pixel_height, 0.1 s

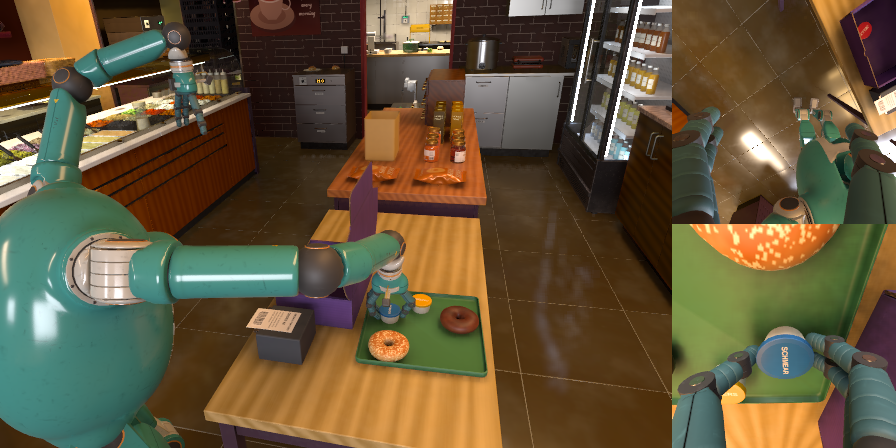R 113 725 970, 4 97 23, -98 0 17, 47, tips 0 -33 146, 12 30 147, -12 32 147. L -423 285 1288, 0 100 0, 63 0 -78, 126, tips 0 75 145, 12 -74 147, -12 -74 147. Base. Camera 751, -2 43 90, 100 4 0

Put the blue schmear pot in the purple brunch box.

R389311026500500500484t500506498i500497499m500496499 B500500500
